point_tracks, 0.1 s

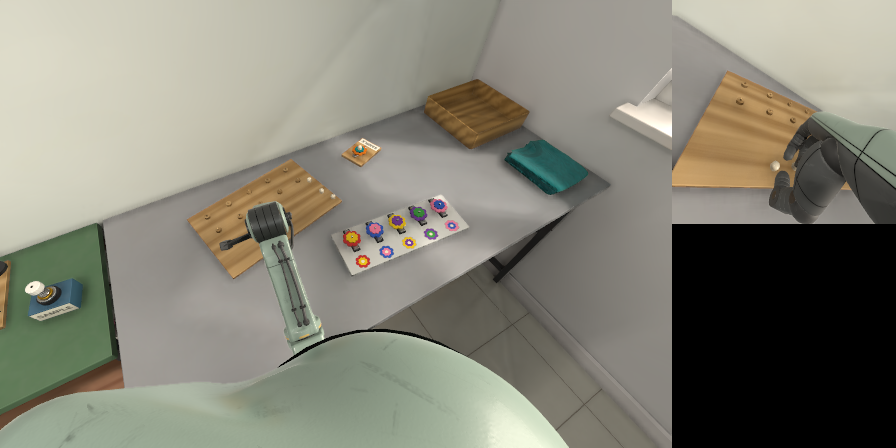R -187 41 841, 0 59 81, -28 -78 56, 10, tips 22 36 128, 24 77 130, 8 52 90, -13 48 80. Base. Head 24 54. Camera 741, 0 -59 -81
0: (259.7, 211.3, 0.744)
1: (269.3, 242.0, 0.833)
2: (267.7, 233.5, 0.849)
3: (0.022, 0.036, 0.128)
4: (0.024, 0.077, 0.130)
5: (0.008, 0.052, 0.090)
6: (-0.013, 0.048, 0.080)
base: (0.000, 0.000, 0.000)
head: (0.420, 0.944)

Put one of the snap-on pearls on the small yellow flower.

0: (259.2, 211.4, 0.748)
1: (268.9, 242.0, 0.836)
2: (267.2, 233.5, 0.853)
5: (0.007, 0.052, 0.089)
6: (-0.014, 0.048, 0.080)
